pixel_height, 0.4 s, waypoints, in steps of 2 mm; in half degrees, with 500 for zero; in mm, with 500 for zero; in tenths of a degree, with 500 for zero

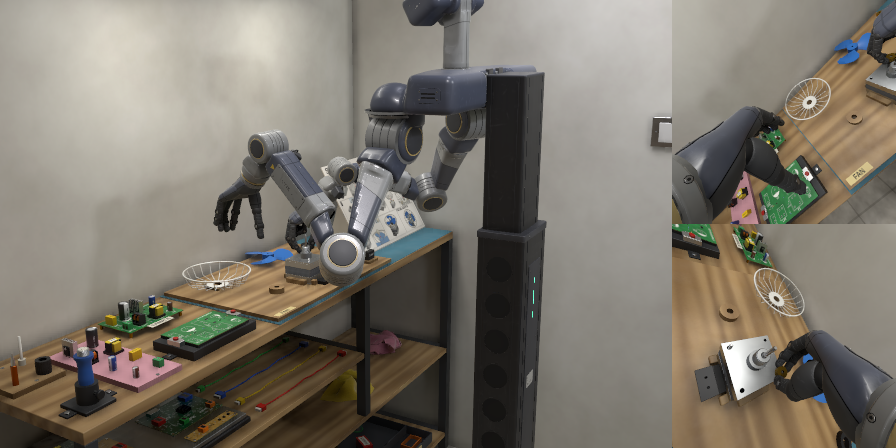R -99 567 1990, 0 100 0, -99 0 -14, 11, tips 14 35 123, 23 60 124, 6 61 125, -10 41 60, -21 40 54. L -220 435 1691, 0 100 0, 71 0 -70, 96, tips 15 9 124, 21 -102 125, 4 -102 125, -12 -103 122, -27 -100 105. Base. Camera 1476, 0 24 97, 100 2 0

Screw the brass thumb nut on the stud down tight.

R302247455500602500489t503518493i498492497m500490496r500501496l500501497 L244229520500500500499t500500500i500499500m500500500r500500500l500498500 B500500500
